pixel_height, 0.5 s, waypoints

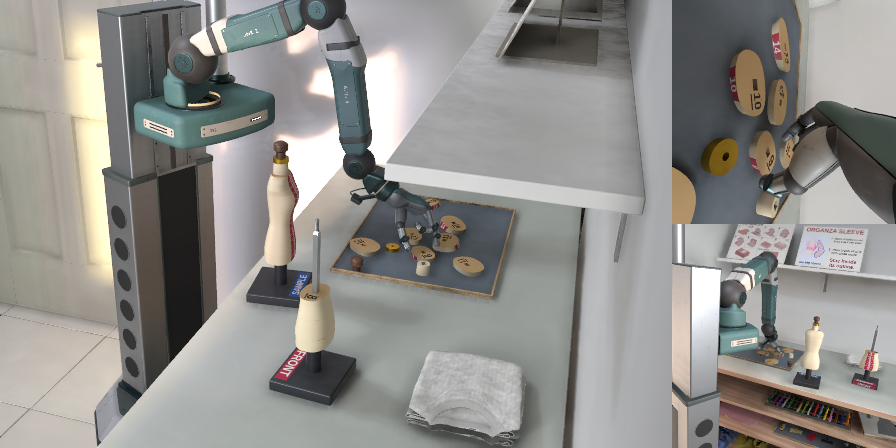R 225 822 1688, 25 78 -57, 92 -1 39, 38, tips 15 10 124, 15 83 125, 6 43 74. Base. Camera 861, 1 42 91, 100 -3 0

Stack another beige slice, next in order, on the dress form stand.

R422247028515512505500t500500500i500500500m500500500 B500500500
